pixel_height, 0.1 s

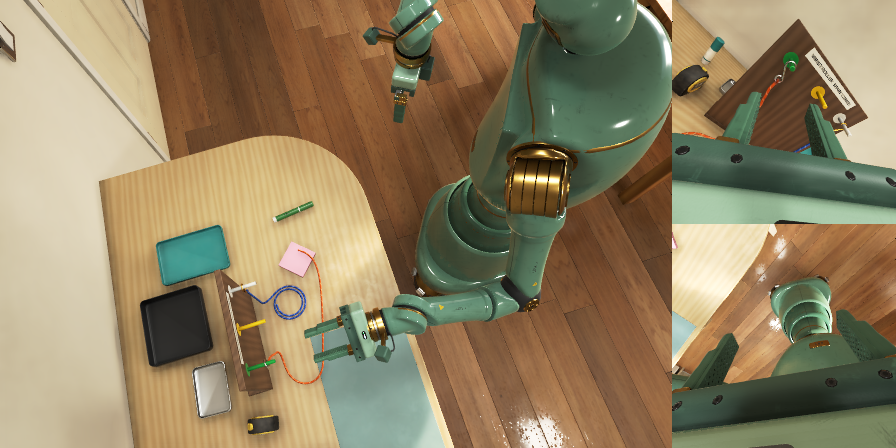R 107 846 593, 0 100 0, 27 0 96, 110. L -93 995 83, -95 8 -29, -28 -57 77, 50. Base. Camera 1229, -5 94 33, 100 5 0

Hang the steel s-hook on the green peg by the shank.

R404093383500500500500 L315344234500500500500 B500500500
